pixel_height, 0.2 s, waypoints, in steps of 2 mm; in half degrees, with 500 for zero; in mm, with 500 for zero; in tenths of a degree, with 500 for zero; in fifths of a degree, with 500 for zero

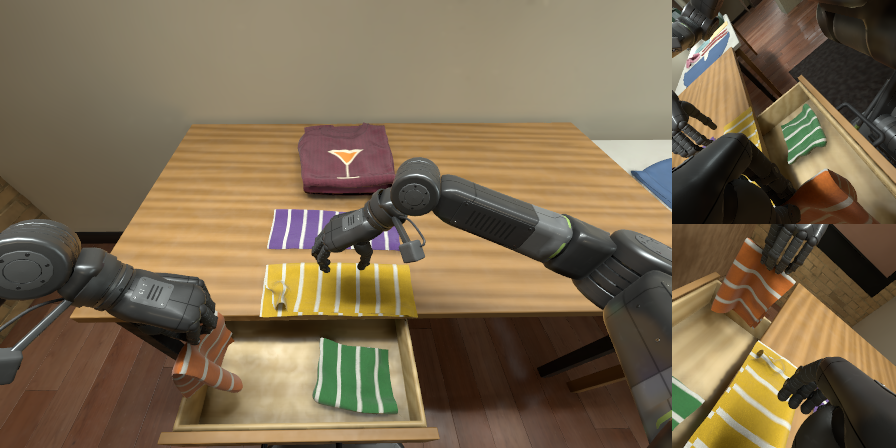R 16 468 296, 0 100 0, -100 0 0, 53, tips 15 12 125, 21 80 126, 4 81 126, -12 81 122, -27 83 110. L -222 442 149, -3 100 0, -100 -3 0, 0, tips 14 -35 125, 20 -48 125, 4 -50 126, -13 -47 122, -28 -49 110. Base. Head 0 46. Camera 1375, 0 76 65, 100 0 0

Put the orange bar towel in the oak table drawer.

R343264454500500500501t500500500i500500500m500500500r500500500l500500500 L198341455t506466484i499517492m501510496r500500500l500500500 B500500500
